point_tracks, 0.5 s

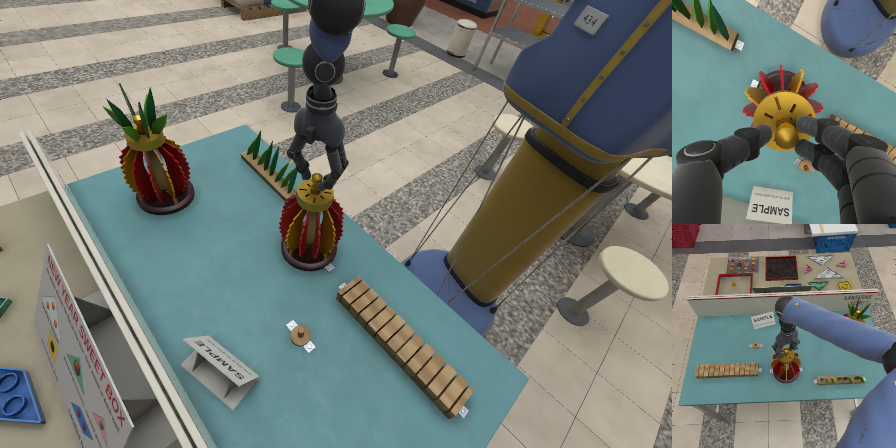R -47 -115 784, -10 66 75, 91 36 -20, 27, tips 0 -26 177, 15 24 178, -15 24 178. Base. Camera 813, 13 -64 -76
0: (318.1, 131.6, 0.694)
1: (306.4, 171.8, 0.789)
2: (324.0, 178.3, 0.779)
3: (0.000, -0.026, 0.177)
4: (0.015, 0.024, 0.178)
5: (-0.015, 0.024, 0.178)
base: (0.000, 0.000, 0.000)

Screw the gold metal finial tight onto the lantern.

0: (318.5, 132.7, 0.690)
1: (306.8, 178.0, 0.773)
2: (324.2, 172.5, 0.791)
3: (0.000, -0.025, 0.177)
4: (0.015, 0.023, 0.178)
